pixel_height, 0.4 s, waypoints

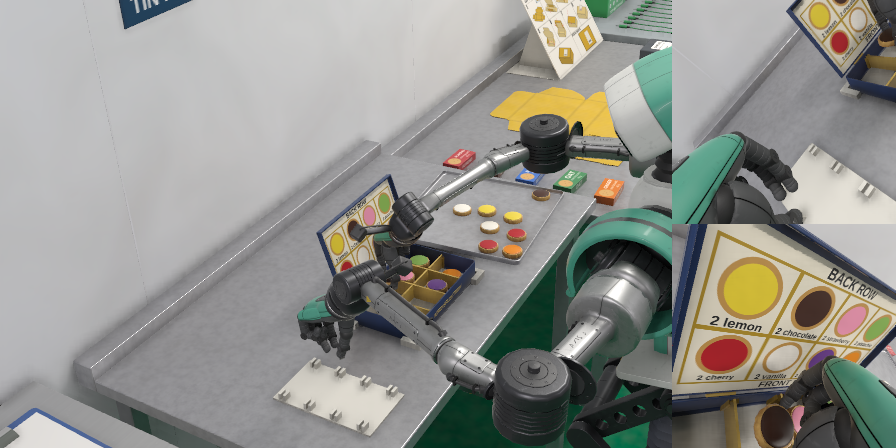R 35 1024 1540, 0 100 0, -32 0 95, 26, tips 15 19 125, 15 74 126, 6 44 67, -10 42 59, -22 41 53. L -69 959 1232, 0 100 1, 60 1 -80, 14, tips 15 -32 124, 23 -62 126, 7 -61 125, -10 -40 66, -21 -39 59. Base. Camera 1089, -4 50 86, 100 7 0

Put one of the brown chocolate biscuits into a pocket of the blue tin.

R388284040500501500484t500506499i500495499m500500500r500500500l500500500 L334346130500500500499t500500500i500500500m500500500r500500500l500500500 B500500500
